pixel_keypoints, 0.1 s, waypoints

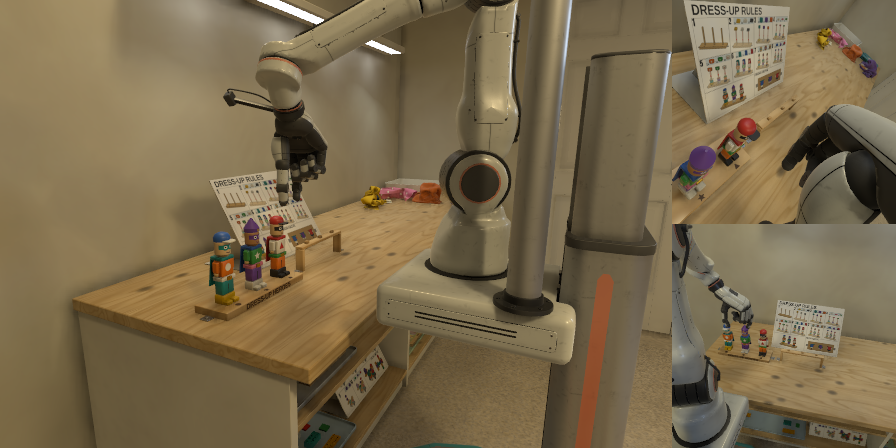R -106 -68 1012, -3 99 17, 21 -16 96, 46, tips 22 21 176, 21 114 178, 9 62 105, -14 57 94, -31 57 83. Base. Camera 415, 0 -98 -21

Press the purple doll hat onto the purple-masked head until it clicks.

R457373496452454491462450498t500498501i500501500m500500500r500500500l500499501 B501500500
